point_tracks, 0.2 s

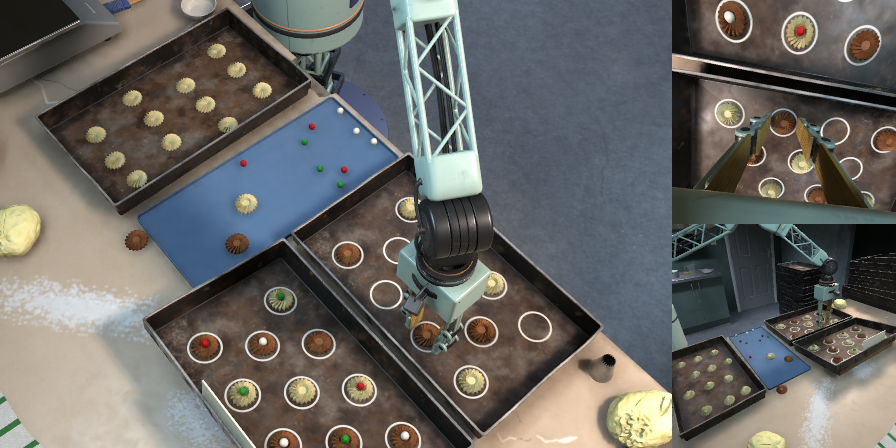R 161 185 1319, -1 54 84, -67 -63 40, 52. Base. Camera 2111, 1 -54 -84
0: (435.0, 296.7, 1.218)
1: (441.8, 342.6, 1.304)
2: (412.3, 314.3, 1.333)
base: (0.000, 0.000, 0.000)

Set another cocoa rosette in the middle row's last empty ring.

0: (432.2, 285.8, 1.193)
1: (439.3, 333.3, 1.279)
2: (409.3, 304.7, 1.308)
